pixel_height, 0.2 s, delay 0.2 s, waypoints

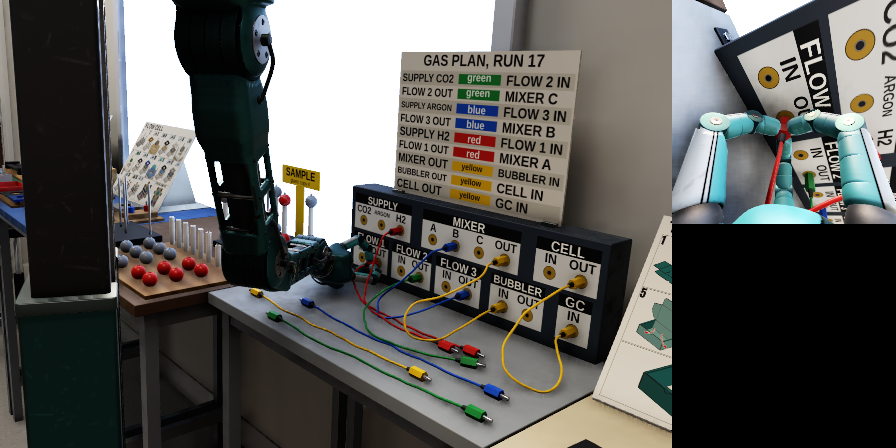R 96 411 1412, 76 12 63, 55 -64 -54, 11, tips 0 -13 135, 11 7 136, -13 7 136. Base. Camera 456, 1 22 98, 100 -3 0

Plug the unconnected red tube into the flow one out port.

R375263043501501499489t500516488i477487477m522487479 B500500500
